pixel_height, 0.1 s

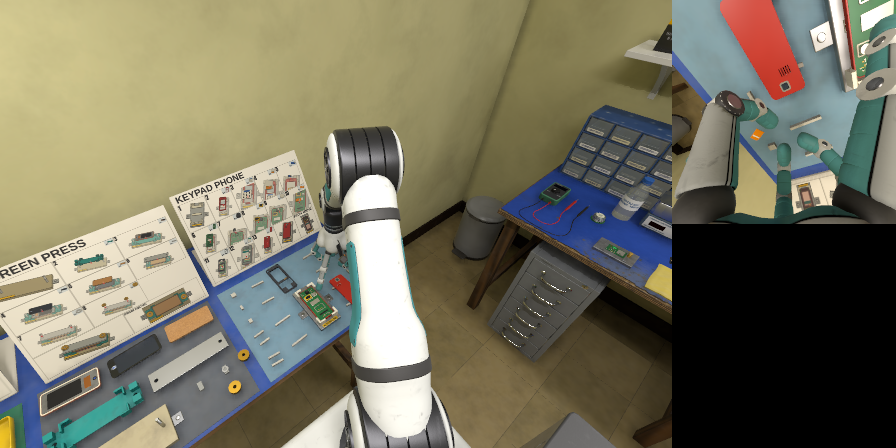R -4 800 675, 0 100 0, -77 0 64, 32, tips 0 -24 132, 112 -36 129, 14 19 133, -14 20 133, -112 -36 130. Base. Camera 850, 0 69 73, 100 0 0

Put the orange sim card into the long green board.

R336258049500454500501i500500500m500500500r500500500l499499499
